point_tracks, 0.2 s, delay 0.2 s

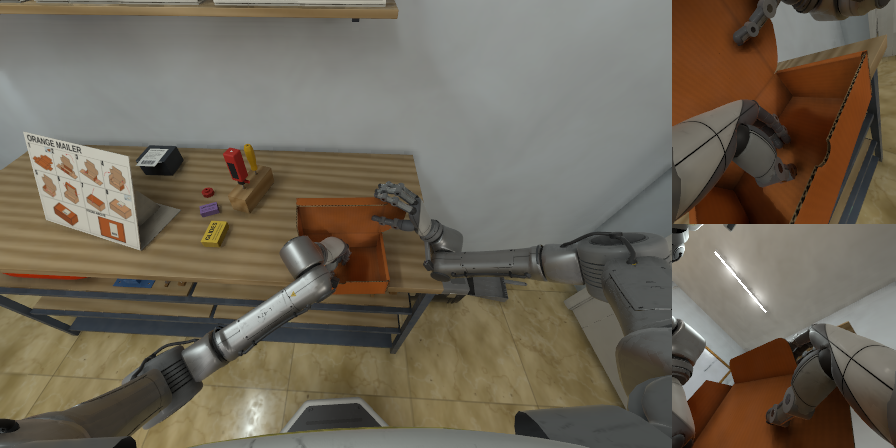R 109 -41 672, -96 -22 19, -2 -59 -80, 88, tips 10 0 134, 25 108 136, 7 100 135, -12 101 132. L 3 129 784, 3 60 80, -56 67 -49, 33, tips 15 -26 134, 25 -75 135, 7 -76 135, -11 -77 131. Base. Head -3 50. Camera 1504, 0 -64 -77
0: (424.6, 217.4, 0.649)
1: (375.0, 219.8, 0.715)
2: (379.6, 192.8, 0.629)
3: (0.010, 0.000, 0.134)
4: (0.025, 0.108, 0.136)
5: (0.007, 0.100, 0.135)
6: (-0.012, 0.101, 0.132)
10: (334.8, 244.4, 0.689)
11: (331.1, 272.6, 0.772)
12: (340.9, 259.4, 0.797)
13: (0.015, -0.026, 0.134)
14: (0.025, -0.075, 0.135)
15: (0.007, -0.076, 0.135)
16: (-0.011, -0.077, 0.131)
base: (0.000, 0.000, 0.000)
head: (-0.051, 0.871)

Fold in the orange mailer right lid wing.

0: (460.5, 224.1, 0.645)
1: (408.1, 223.8, 0.702)
2: (415.4, 202.1, 0.635)
3: (0.014, 0.017, 0.134)
5: (0.007, 0.088, 0.135)
6: (-0.012, 0.089, 0.132)
10: (334.0, 248.4, 0.700)
11: (330.3, 276.1, 0.782)
12: (340.8, 261.6, 0.810)
13: (0.014, -0.022, 0.136)
15: (0.007, -0.076, 0.134)
head: (-0.053, 0.871)
